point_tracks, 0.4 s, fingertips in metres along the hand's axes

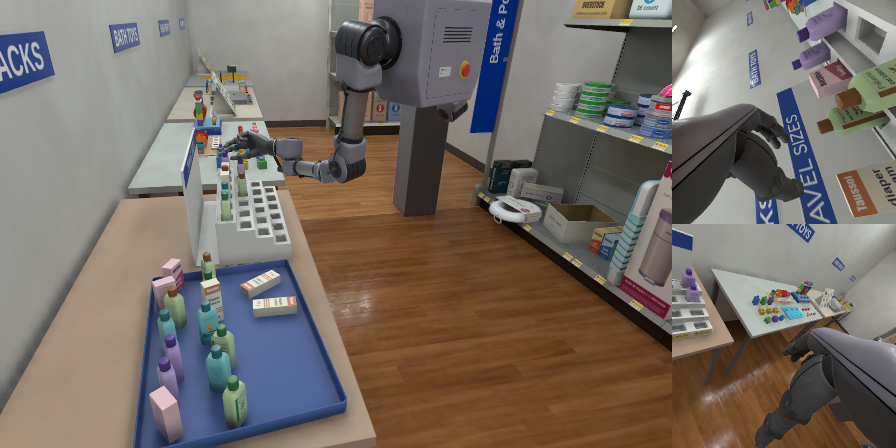R 148 -516 1671, -3 90 44, -66 -35 66, 96, tips 15 -12 123, 26 105 124, 5 106 125, -16 106 122, -40 102 103. L -375 -254 1494, -89 32 -33, 46 58 -67, 55, tips 15 -12 125, 24 -82 126, 5 -82 126, -11 -40 65, -27 -38 59. Base. Camera 742, 3 -90 -44
0: (374.0, 62.2, 1.618)
1: (382.6, 96.3, 1.633)
2: (361.7, 92.1, 1.710)
3 thumb: (0.015, -0.012, 0.123)
4 index: (0.026, 0.105, 0.124)
5 middle: (0.005, 0.106, 0.125)
6 ring: (-0.016, 0.106, 0.122)
7 little: (-0.040, 0.102, 0.103)
10: (261.8, 143.1, 1.533)
11: (233.3, 156.9, 1.468)
12: (227.1, 147.1, 1.519)
13 thumb: (0.015, -0.012, 0.125)
14 index: (0.024, -0.082, 0.126)
15 middle: (0.005, -0.082, 0.126)
16 ring: (-0.011, -0.040, 0.065)
17 little: (-0.027, -0.038, 0.059)
base: (0.000, 0.000, 0.000)

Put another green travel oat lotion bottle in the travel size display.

0: (373.9, 62.2, 1.618)
1: (382.5, 96.3, 1.633)
2: (361.6, 92.1, 1.710)
10: (242.5, 122.9, 1.451)
11: (216.3, 140.5, 1.379)
12: (205.2, 126.3, 1.406)
13 thumb: (0.015, -0.011, 0.125)
14 index: (0.023, -0.082, 0.126)
16 ring: (-0.011, -0.040, 0.066)
